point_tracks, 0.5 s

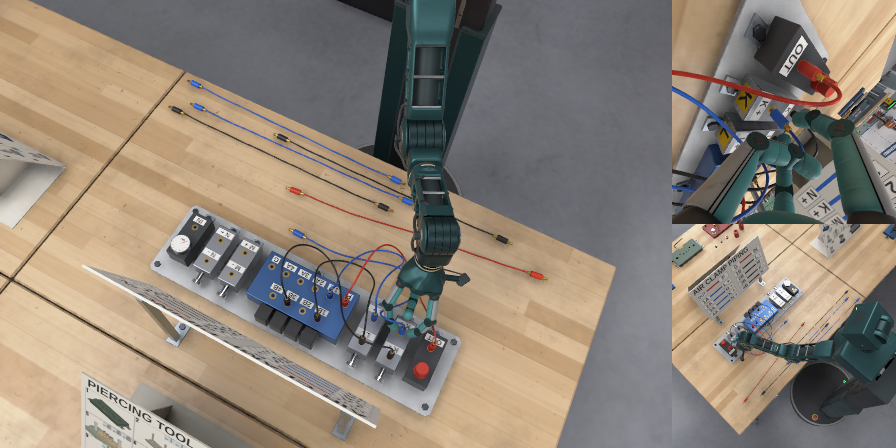R 138 205 1178, -27 89 37, -26 30 -92, 30, tips 0 30 106, 18 10 153, -17 10 152. Base. Camera 1233, 2 -44 -90
0: (422.4, 273.2, 1.134)
1: (404.9, 318.2, 1.201)
2: (401.2, 329.5, 1.155)
3: (0.000, 0.030, 0.106)
4: (0.018, 0.010, 0.153)
5: (-0.017, 0.010, 0.152)
base: (0.000, 0.000, 0.000)

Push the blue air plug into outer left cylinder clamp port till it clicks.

0: (422.6, 273.2, 1.134)
1: (404.0, 321.2, 1.188)
2: (402.3, 326.4, 1.168)
4: (0.003, 0.002, 0.148)
5: (-0.003, 0.002, 0.149)
